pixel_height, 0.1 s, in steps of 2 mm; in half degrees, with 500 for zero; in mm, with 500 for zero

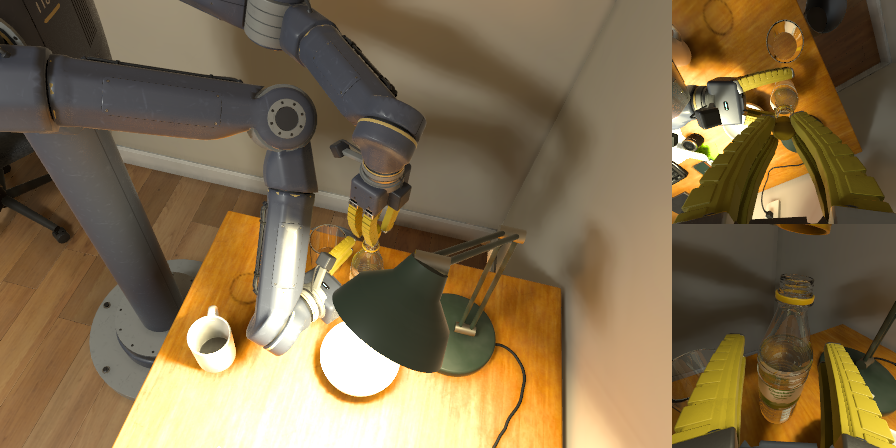R 101 851 529, 73 19 65, 66 0 -75, 92. L 92 726 521, 0 100 0, 65 0 76, 17. Camera 1723, 3 81 59, 100 -4 0

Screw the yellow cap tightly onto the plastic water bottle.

R370263436500500500460 L372229498500500500485
